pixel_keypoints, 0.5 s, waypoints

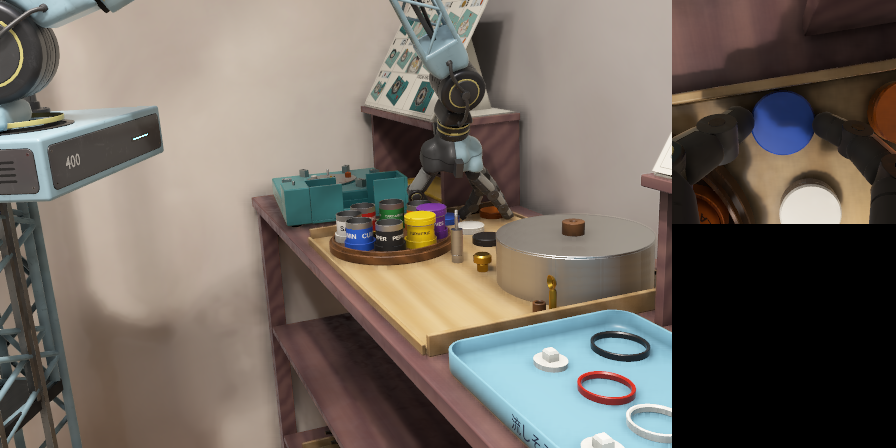R 219 -26 1453, 3 80 60, 99 -9 7, 46, tips 0 -36 175, 30 114 166, 0 33 178, -30 114 166. Camera 402, -7 -96 -26

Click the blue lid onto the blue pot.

R602362481589443485615441479t500511498i500486509m500485496r500486509
